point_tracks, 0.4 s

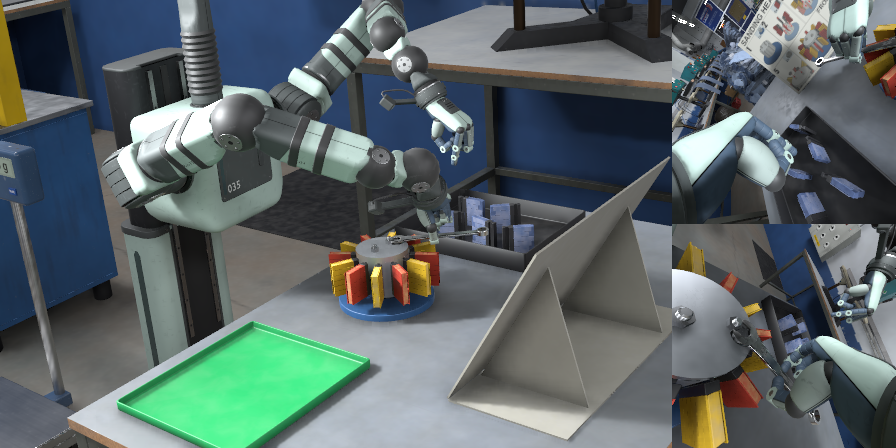R 177 27 1727, 26 88 40, 15 -45 88, 3, tips 15 27 90, 15 48 91, 5 37 53, -8 36 47. L 225 -123 1886, 10 92 38, -77 -17 62, 0, tips 18 -37 68, 15 -40 105, 5 -37 63, -8 -33 56. Base. Camera 784, -9 -92 -37
0: (421.3, 177.1, 1.679)
1: (436.0, 241.7, 1.717)
2: (436.8, 235.7, 1.737)
3: (0.015, 0.027, 0.090)
4: (0.015, 0.048, 0.091)
5: (0.005, 0.037, 0.053)
6: (-0.008, 0.036, 0.047)
10: (449.4, 97.7, 1.841)
11: (448.6, 157.9, 1.893)
12: (457.4, 159.2, 1.880)
13: (0.018, -0.037, 0.068)
14: (0.015, -0.040, 0.105)
15: (0.005, -0.037, 0.063)
16: (-0.008, -0.033, 0.056)
base: (0.000, 0.000, 0.000)

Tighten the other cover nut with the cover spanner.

0: (420.1, 177.3, 1.678)
1: (434.9, 241.6, 1.717)
2: (435.6, 236.3, 1.735)
3: (0.016, 0.037, 0.086)
4: (0.017, 0.038, 0.085)
6: (-0.008, 0.035, 0.048)
10: (449.5, 97.7, 1.841)
11: (448.7, 157.9, 1.893)
12: (457.5, 159.2, 1.880)
14: (0.015, -0.041, 0.105)
15: (0.005, -0.036, 0.063)
